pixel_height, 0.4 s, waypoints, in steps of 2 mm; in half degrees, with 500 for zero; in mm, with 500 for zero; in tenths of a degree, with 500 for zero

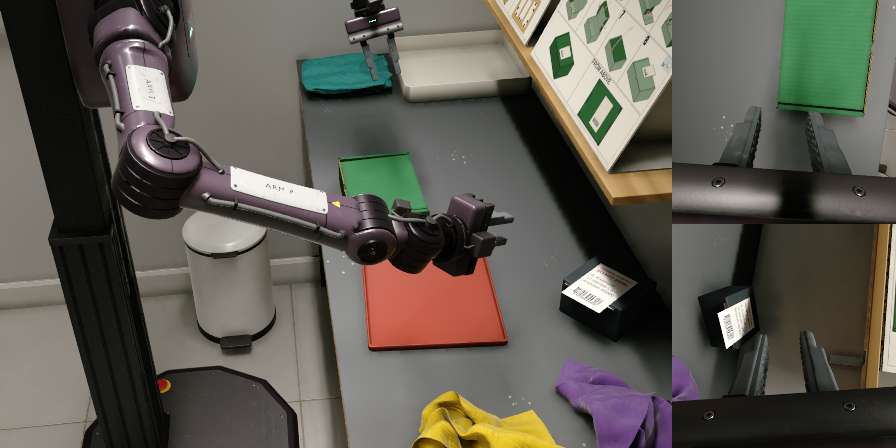R 220 802 1117, 69 36 63, 27 -93 24, 26. L 71 807 1691, 23 92 -32, -97 21 -11, 38. Base. Camera 1870, -2 57 82, 100 4 0

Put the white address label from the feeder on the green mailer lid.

R495280483500500500500 L385114480 B500500500
